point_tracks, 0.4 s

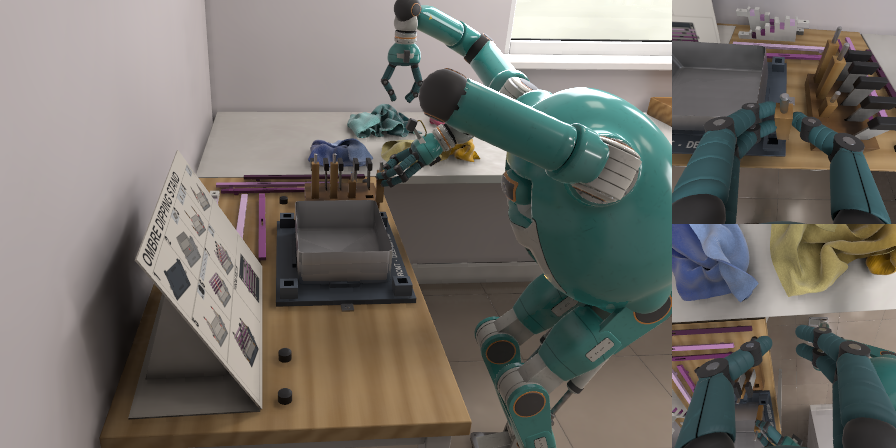R 184 -360 1699, -2 90 45, 100 -1 8, 26, tips 0 -22 145, 12 21 146, -12 21 146. L 112 -113 1411, -83 52 19, -7 -44 89, 13, tips 0 15 145, 12 -15 146, -12 -15 146. Base. Camera 648, 3 -90 -44
0: (403.4, 51.5, 1.645)
1: (392.3, 95.0, 1.697)
2: (408.3, 95.1, 1.700)
3: (0.000, -0.022, 0.145)
4: (0.012, 0.021, 0.146)
5: (-0.012, 0.021, 0.146)
10: (426.9, 146.7, 1.389)
11: (381.7, 171.9, 1.426)
12: (383.8, 177.2, 1.397)
13: (0.000, 0.015, 0.145)
14: (0.012, -0.015, 0.146)
15: (-0.012, -0.015, 0.146)
base: (0.000, 0.000, 0.000)

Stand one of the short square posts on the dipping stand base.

0: (403.4, 51.5, 1.645)
1: (392.3, 95.0, 1.697)
2: (408.4, 95.0, 1.701)
10: (428.4, 156.6, 1.382)
11: (383.4, 183.0, 1.414)
12: (384.7, 186.2, 1.396)
13: (0.000, 0.006, 0.141)
14: (0.012, -0.008, 0.144)
15: (-0.012, -0.008, 0.144)
